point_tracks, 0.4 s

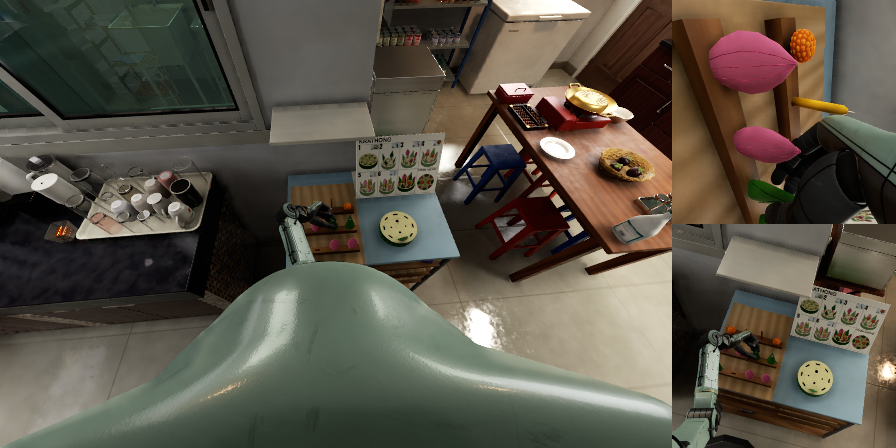R -21 -5 1021, 78 42 46, -8 -67 74, 20, tips 20 37 149, 31 76 150, 8 76 150, -13 49 79. Camera 952, 0 -50 -86
0: (308.3, 210.1, 0.965)
1: (330.6, 224.9, 1.006)
2: (330.0, 219.0, 1.036)
3: (0.020, 0.037, 0.149)
4: (0.031, 0.076, 0.150)
5: (0.008, 0.076, 0.150)
6: (-0.013, 0.049, 0.079)

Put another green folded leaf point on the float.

0: (308.5, 211.3, 0.969)
1: (330.5, 224.5, 1.017)
2: (330.2, 221.5, 1.032)
3: (0.020, 0.046, 0.149)
4: (0.031, 0.068, 0.150)
5: (0.008, 0.066, 0.150)
